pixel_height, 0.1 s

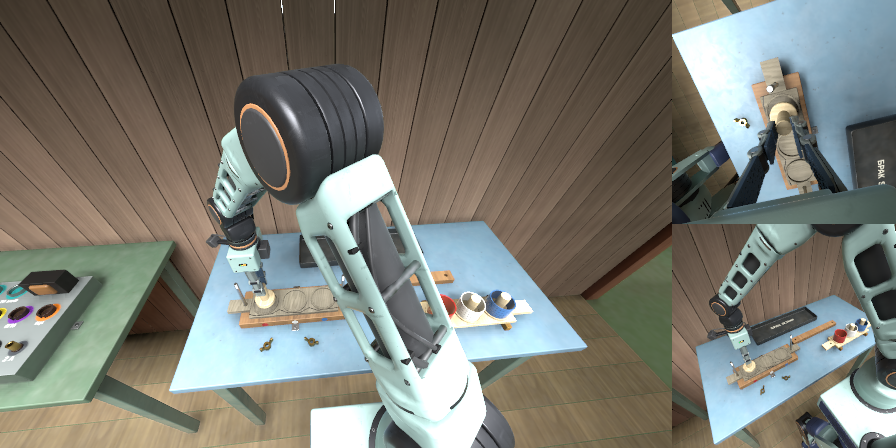R -212 581 386, 0 100 1, -10 0 100, 25. Base. Camera 718, 0 67 74, 100 0 0

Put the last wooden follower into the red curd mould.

R267278167500500500490 B500500500
